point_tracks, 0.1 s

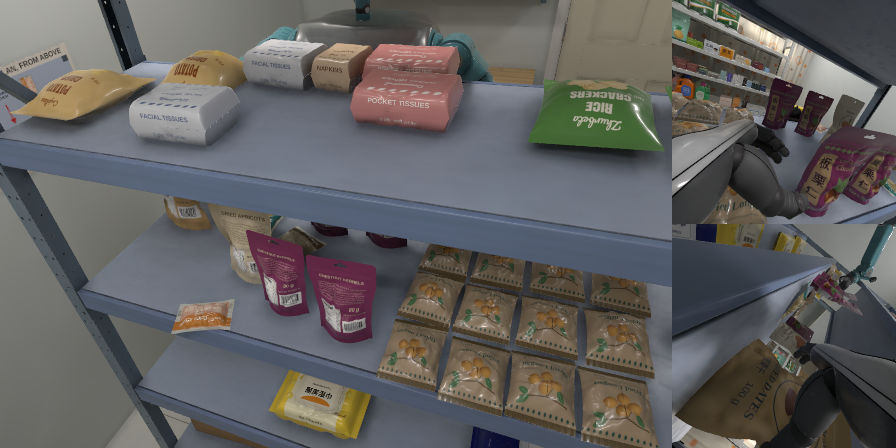R -371 -72 1132, -49 63 -60, 86 25 -44, 96, tips 15 -36 107, 21 130 107, 4 131 108. L 188 -10 982, -78 23 58, 37 -59 72, 56, tips 15 -11 124, 22 -82 125, 4 -82 125. Base. Camera 1814, -8 -79 -61
0: (215.2, 166.3, 1.204)
1: (166.9, 188.5, 1.158)
2: (200.9, 199.0, 1.106)
3: (0.015, -0.036, 0.107)
4: (0.021, 0.130, 0.107)
5: (0.004, 0.131, 0.108)
10: (478.0, 204.1, 0.912)
11: (427.6, 208.1, 1.009)
12: (419.4, 228.9, 0.954)
13: (0.015, -0.011, 0.124)
14: (0.022, -0.082, 0.125)
15: (0.004, -0.082, 0.125)
base: (0.000, 0.000, 0.000)

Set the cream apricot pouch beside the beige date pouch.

0: (226.2, 159.3, 1.219)
1: (179.6, 182.2, 1.176)
2: (213.6, 192.4, 1.125)
10: (478.0, 204.0, 0.912)
11: (427.6, 208.0, 1.009)
12: (419.4, 228.8, 0.954)
